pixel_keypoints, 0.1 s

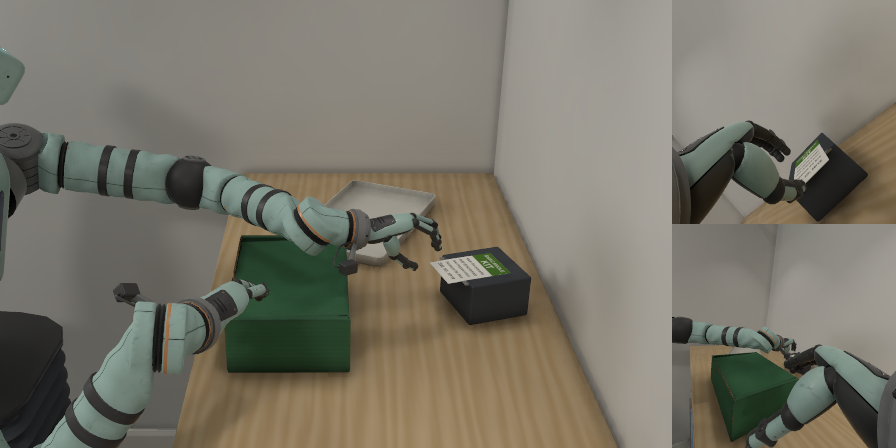R -147 115 1135, -14 30 94, 80 -53 29, 81, tips 13 -11 103, 18 89 104, 3 90 105. L 144 50 1409, 60 61 51, -73 68 6, 36, tips 13 -15 104, 17 -63 105, 4 -64 105. Base. Camera 1627, 0 -90 -43

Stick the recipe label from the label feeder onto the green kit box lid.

R390598500t500499500i500500501m500500500 L545478501574564501601527501t500500500i500500500m500500501 B500500500
